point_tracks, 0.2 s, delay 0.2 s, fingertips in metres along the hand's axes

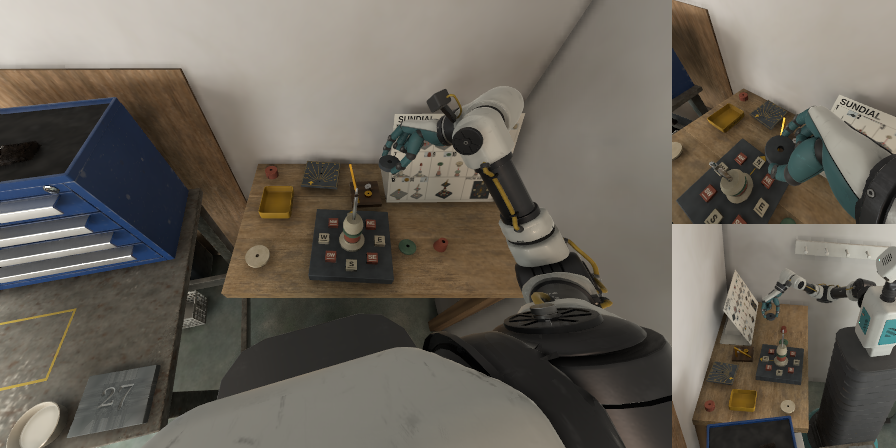R 134 -156 569, -48 58 65, -23 -80 55, 31, tips 15 15 124, 16 76 125, 6 45 63, -10 42 56, -22 42 51. Base. Camera 679, 0 -57 -82
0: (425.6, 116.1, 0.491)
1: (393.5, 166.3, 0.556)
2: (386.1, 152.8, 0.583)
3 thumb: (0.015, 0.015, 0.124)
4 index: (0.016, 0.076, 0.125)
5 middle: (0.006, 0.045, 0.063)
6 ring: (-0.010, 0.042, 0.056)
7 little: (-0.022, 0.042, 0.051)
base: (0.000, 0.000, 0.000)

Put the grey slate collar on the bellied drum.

0: (388.8, 123.2, 0.466)
1: (367.2, 178.9, 0.522)
2: (356.9, 170.5, 0.538)
3 thumb: (0.016, 0.030, 0.122)
4 index: (0.017, 0.062, 0.123)
7 little: (-0.021, 0.042, 0.051)
